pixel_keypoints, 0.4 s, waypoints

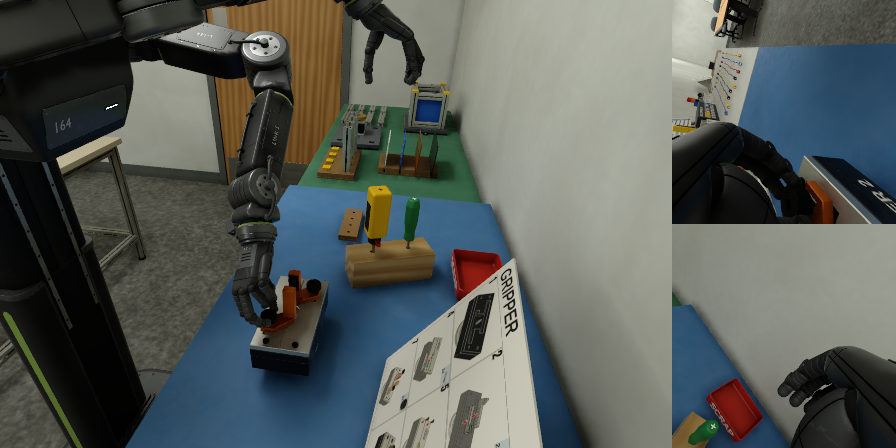R 94 -260 691, -1 86 51, 99 -5 12, 58, tips 12 4 105, 18 74 106, 3 75 106, -11 75 102, -23 77 91. L -112 146 635, 40 86 32, 36 -47 80, 21, tips 13 -22 104, 20 -56 105, 5 -56 105, -8 -36 47, -18 -35 43. Base. Camera 570, 3 -86 -51

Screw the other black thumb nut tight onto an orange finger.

R558164501528280500574280501t500500500i500500500m500500500r500500500l500499500 L389567443428621503434648498t500501500i500499500m500499500r500501501l500500500 B500500500
